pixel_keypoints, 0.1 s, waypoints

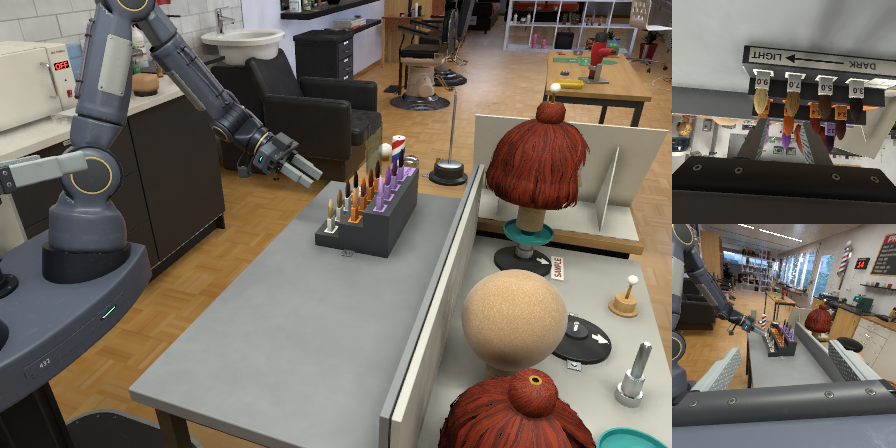R -323 -68 560, 62 -32 72, 77 5 -64, 110. L -54 -102 1099, 82 57 -5, 36 -45 82, 42. Base. Camera 559, -2 -88 -48

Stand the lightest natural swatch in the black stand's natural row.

done
